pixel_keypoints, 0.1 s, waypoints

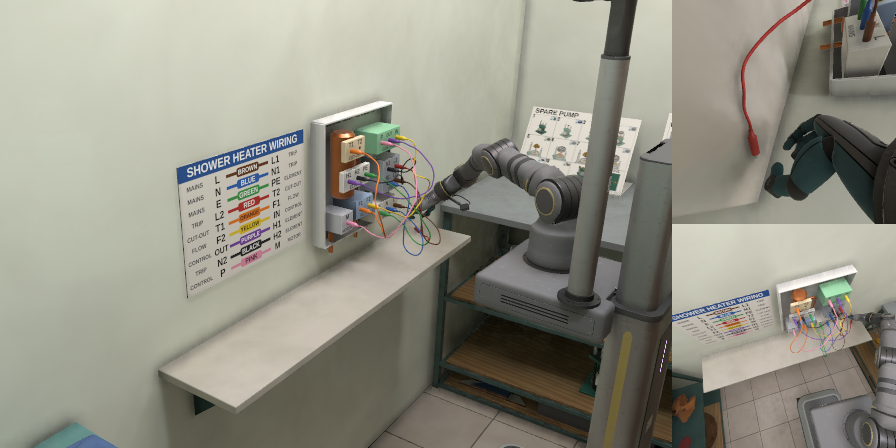R 262 -20 2215, -26 56 79, -90 15 -40, 12, tips 14 22 91, 14 57 91, 5 36 62. Base. Camera 835, 1 -93 -37

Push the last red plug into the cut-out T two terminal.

R590469498582499498576501500t500500500i500500500m500500500 B500500500
